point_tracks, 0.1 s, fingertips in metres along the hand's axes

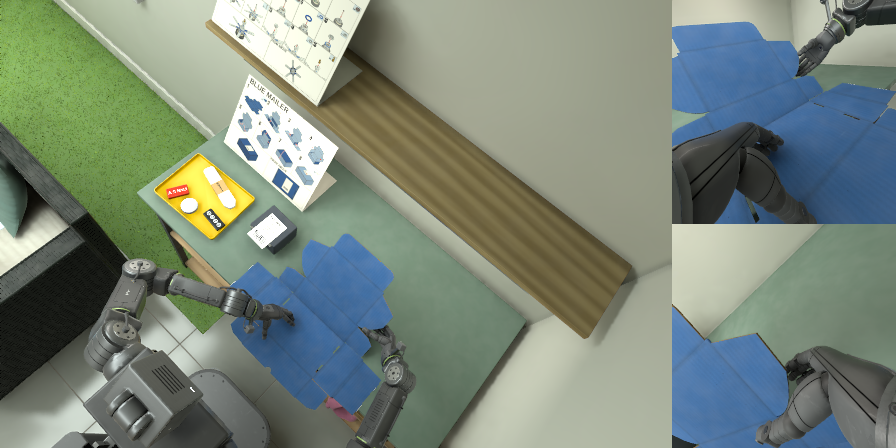R 114 323 1432, -72 -53 45, 56 -6 83, 66, tips 13 0 105, 18 78 105, 3 79 105, -11 79 102, -23 80 90. L -185 340 1465, 13 78 61, -87 38 -31, 81, tips 12 10 103, 18 -89 104, 3 -90 105, -11 -90 102, -24 -88 86. Base. Camera 1505, 12 -42 -90
0: (401.2, 351.0, 1.378)
1: (364.3, 329.5, 1.396)
2: (377.8, 322.7, 1.467)
3 thumb: (0.013, 0.000, 0.105)
4 index: (0.018, 0.078, 0.105)
5 middle: (0.003, 0.079, 0.105)
6 ring: (-0.011, 0.079, 0.102)
7 little: (-0.023, 0.080, 0.090)
10: (269.5, 303.6, 1.392)
11: (263.1, 336.0, 1.450)
12: (291.6, 321.9, 1.481)
13 thumb: (0.012, 0.010, 0.103)
14 index: (0.018, -0.089, 0.104)
15 middle: (0.003, -0.090, 0.105)
16 ring: (-0.011, -0.090, 0.102)
17 little: (-0.024, -0.088, 0.086)
base: (0.000, 0.000, 0.000)

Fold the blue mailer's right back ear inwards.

0: (395.9, 362.3, 1.384)
1: (357.5, 344.2, 1.406)
2: (371.9, 335.1, 1.476)
7 little: (-0.024, 0.079, 0.090)
10: (270.1, 304.1, 1.401)
11: (262.7, 337.0, 1.455)
12: (291.0, 323.1, 1.490)
13 thumb: (0.012, 0.011, 0.103)
15 middle: (0.003, -0.089, 0.105)
16 ring: (-0.017, -0.077, 0.105)
